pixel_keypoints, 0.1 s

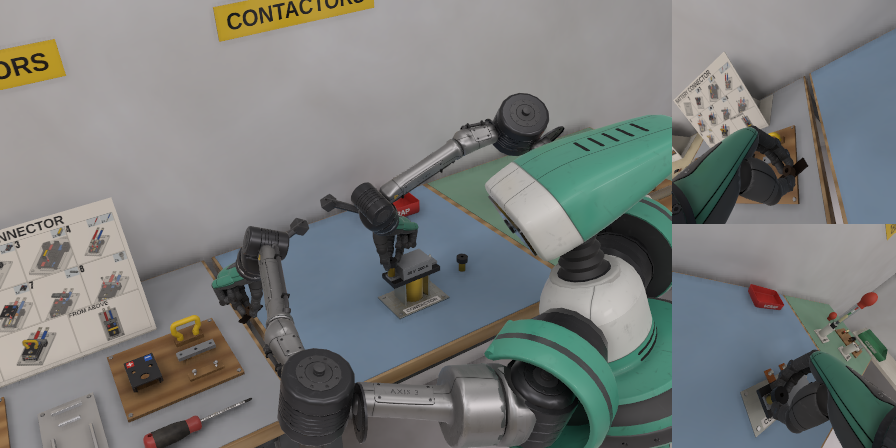R 114 75 1373, 8 85 52, 44 -49 75, 18, tips 16 30 124, 24 63 125, 6 64 125, -10 42 56, -22 42 51. L -169 164 1272, 9 85 51, 76 27 -59, 8, tips 15 -35 124, 23 -58 125, 6 -56 125, -10 -43 56, -22 -42 51. Base. Camera 896, -9 -85 -51

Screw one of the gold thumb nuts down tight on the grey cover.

R552479500550556507559550494t500514496i498493498m500493498r500500500l501499501 L402547500416626502409621498t501489497i499507497m500505497r500500500l500500500 B500500500
